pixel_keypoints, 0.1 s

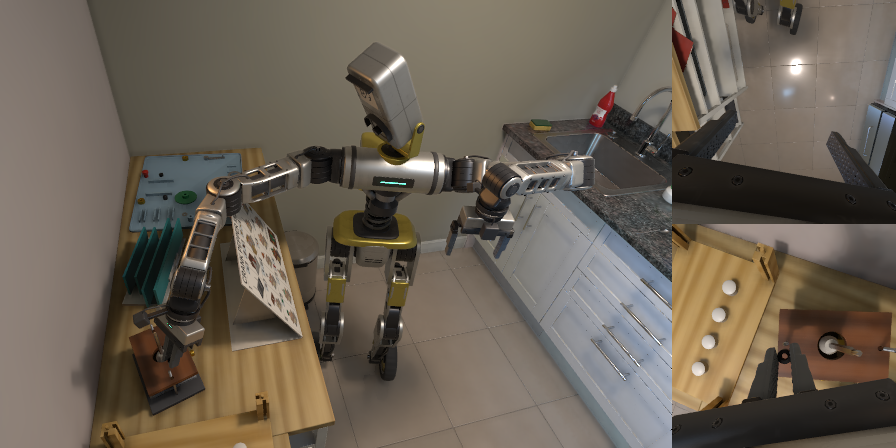R -371 302 957, -33 86 39, -75 -49 45, 16. L 334 66 1038, -8 75 65, 100 7 5, 110. Base. Camera 1047, 8 -75 -66

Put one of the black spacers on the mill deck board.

R345639503338704506333696499 L650482500 B500500500
